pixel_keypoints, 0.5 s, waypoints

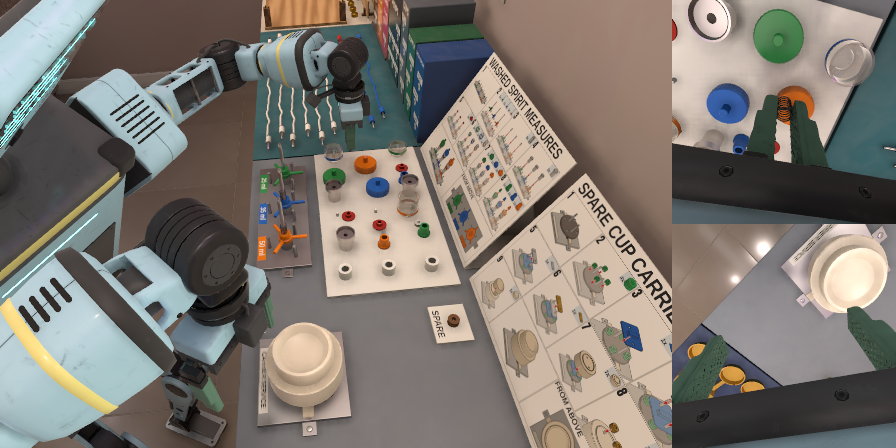R -118 165 568, 4 70 71, 41 -66 63, 110. L 35 -198 1104, 4 70 72, -9 -71 70, 14. Base. Camera 755, -4 -70 -71

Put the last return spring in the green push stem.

R383615501 L434287450441353452441363456
